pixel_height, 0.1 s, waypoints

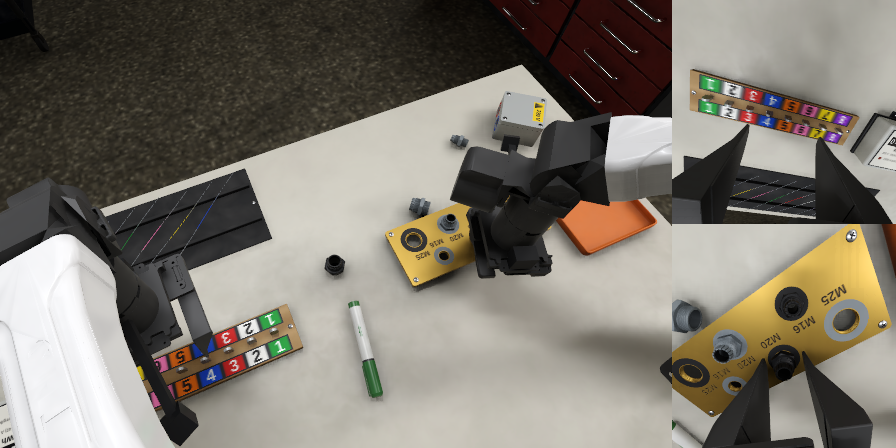R 219 578 289, 1 100 0, 100 -1 3, 40. L -205 497 80, -5 100 -2, -88 -5 -47, 75. Camera 612, -2 88 47, 100 3 0

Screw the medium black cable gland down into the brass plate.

R485233034500502500474 L171365115500500500500
